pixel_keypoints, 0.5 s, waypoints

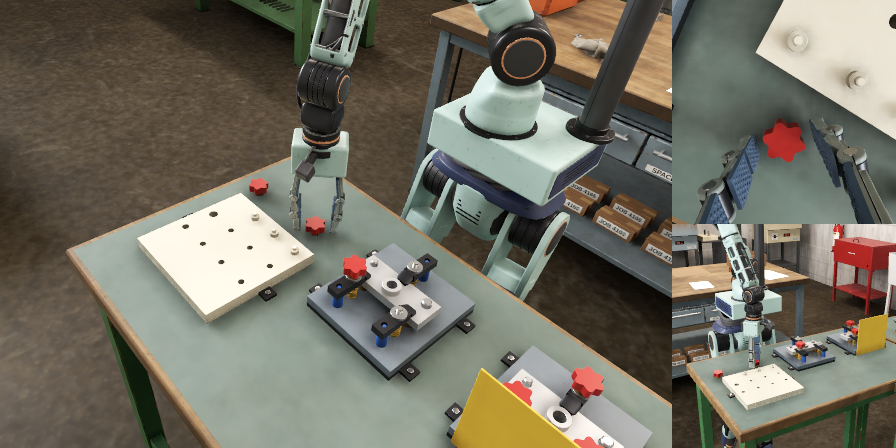R -39 -8 1014, -7 76 65, -100 -7 -3, 56. Base. Camera 1543, 7 -76 -65

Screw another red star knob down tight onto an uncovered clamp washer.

R482415500489493499469491500 B500500500
